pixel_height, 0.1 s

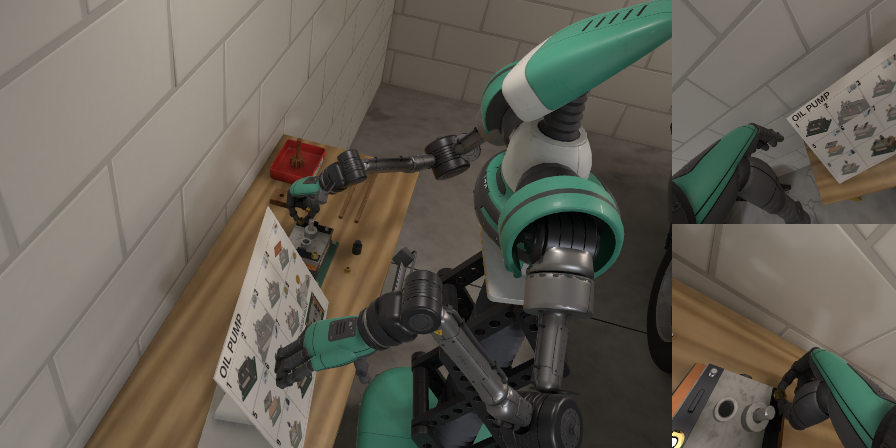R 27 1047 1171, -1 100 0, -88 0 48, 0, tips 7 36 122, 16 59 124, 6 44 67, -10 40 59, -21 39 53. L 68 790 554, 0 100 0, 100 0 -9, 96, tips 15 12 123, 21 -106 124, 4 -106 125, -13 -107 122, -28 -104 102. Base. Camera 1132, 7 67 74, 99 -11 0

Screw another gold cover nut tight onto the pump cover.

R300218083500500500502t502496501i500499500m500500500r500500500l500500500 L324371342 B500500500
